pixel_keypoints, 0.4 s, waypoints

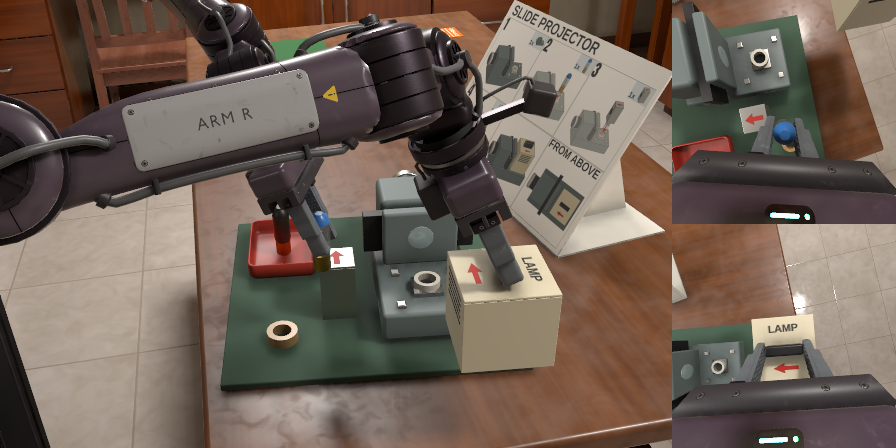R 163 30 749, 45 75 48, 6 51 -86, 49. L -17 17 917, 41 82 40, -23 51 -83, 24. Base. Camera 639, -4 -86 -51

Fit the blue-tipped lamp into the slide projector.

R619400500656521494671569506 L540380522575518523579494519 B500500500
